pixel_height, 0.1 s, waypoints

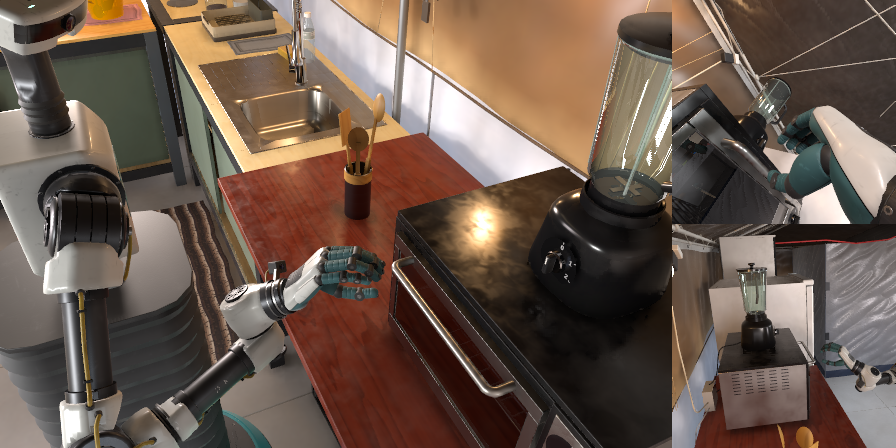R 56 610 636, 98 12 -15, 13 -99 6, 38, tips 15 21 124, 21 73 126, 4 73 125, -12 74 122, -27 76 110. Camera 886, 0 62 79, 100 0 0

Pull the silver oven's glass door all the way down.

R398285266500500502488t501510499i500494499m500498500r500496500l500496500
